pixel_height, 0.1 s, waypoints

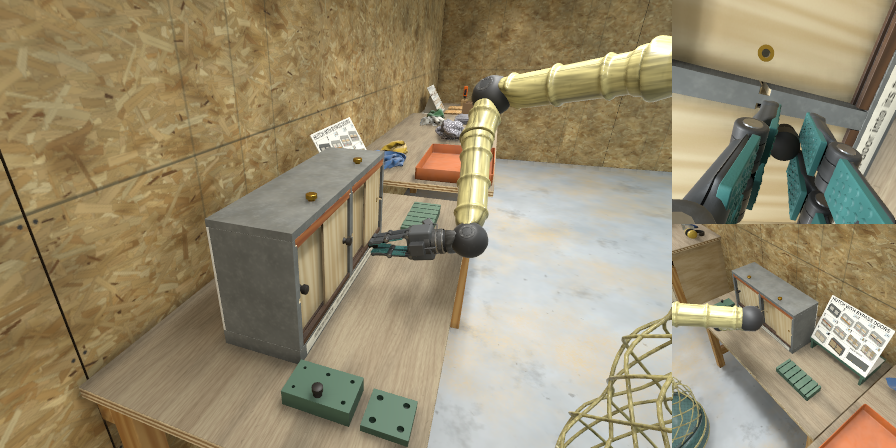R 107 475 900, -91 22 35, 21 97 -9, 18. Base. Camera 632, -1 42 91, 100 1 0

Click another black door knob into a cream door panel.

R368230167510500523482 B500500500
